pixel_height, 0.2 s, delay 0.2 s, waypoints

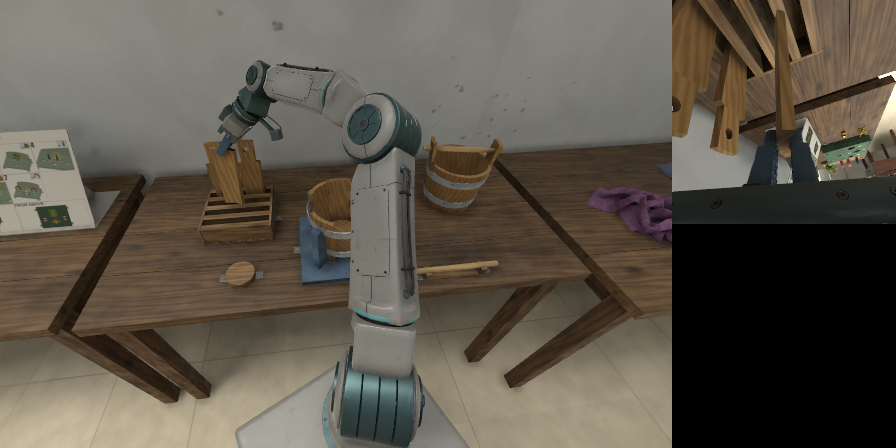R -302 394 670, -65 76 1, -15 -12 -98, 11. Base. Camera 677, 0 71 70, 100 0 0

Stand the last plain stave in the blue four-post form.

R244140331499586499489 B500500500
